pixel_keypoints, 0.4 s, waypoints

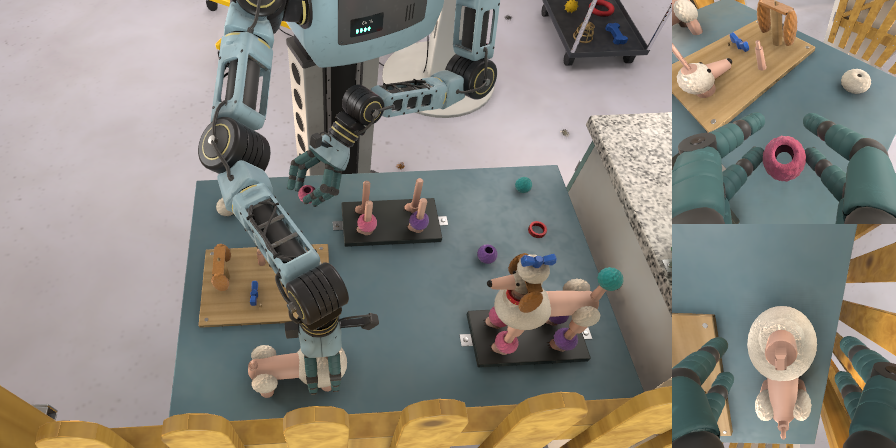R -25 222 926, 0 57 82, 10 82 -57, 99, tips 19 -58 131, 19 58 131, -19 58 131, -19 -58 131. L -68 -68 1160, -56 80 21, -69 -59 41, 33, tips 19 24 131, 19 -25 131, -19 -26 131, -19 27 131. Base. Camera 981, 0 -57 -82

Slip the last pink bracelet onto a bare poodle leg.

R482647500481642501488744498t500500500i500501500m500500500r500499500 L519363424483437417502453421t500500500i500500500m500507498r500493499 B500500500
